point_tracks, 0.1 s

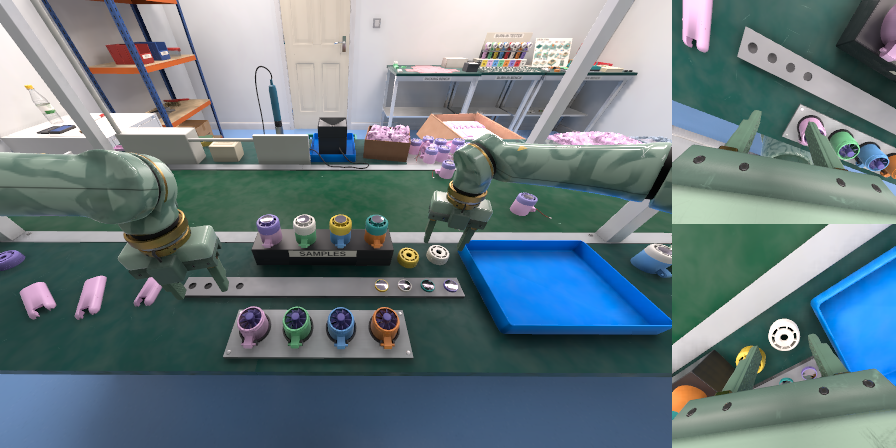R 262 41 545, 0 75 66, 94 23 -26, 66. L -238 112 397, 1 74 67, 98 -15 15, 62. Base. Head 0 42. Camera 456, 0 -74 -67
0: (461.2, 199.5, 0.465)
1: (424.3, 235.7, 0.556)
2: (462.1, 244.4, 0.534)
10: (166.1, 239.2, 0.317)
11: (225.1, 281.9, 0.404)
12: (175.5, 290.8, 0.391)
base: (0.000, 0.000, 0.000)
head: (0.001, 0.734)

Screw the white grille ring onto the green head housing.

0: (458.9, 203.6, 0.473)
1: (422.7, 238.5, 0.563)
2: (459.9, 247.3, 0.541)
10: (138.1, 232.3, 0.333)
11: (202.4, 272.1, 0.424)
12: (150.1, 286.2, 0.402)
head: (0.003, 0.733)
